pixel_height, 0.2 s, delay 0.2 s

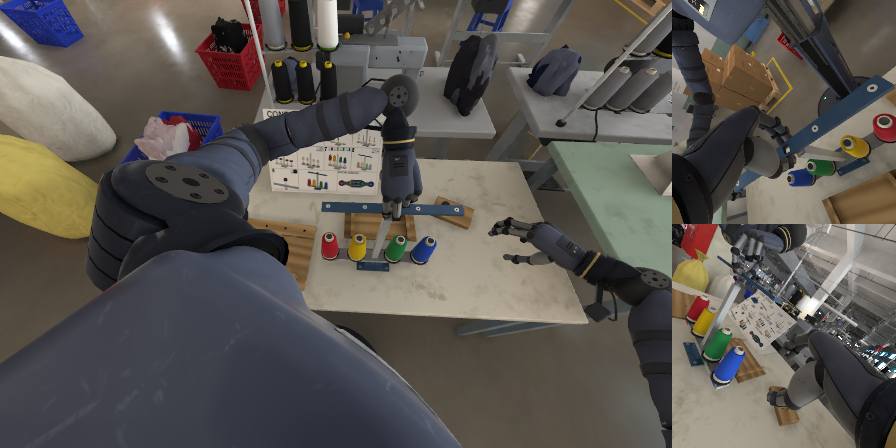R 407 534 250, -37 85 38, -51 -53 68, 60, tips 15 9 125, 24 84 125, 7 84 125, -10 40 66, -21 39 59. L 124 455 304, 17 99 -1, 6 0 100, 19, tips 15 -29 124, 24 -62 126, 6 -63 125, -10 -42 56, -22 -42 51. Base. Head 44 60. Camera 778, 0 87 50, 100 0 0

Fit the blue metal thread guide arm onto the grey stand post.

R502243244500500500501t500500500i500500500m500501500r500500500l500500500 L389208319499500504486t501484496i498510497m500505498r500499500l500500500 B500500500 E499500
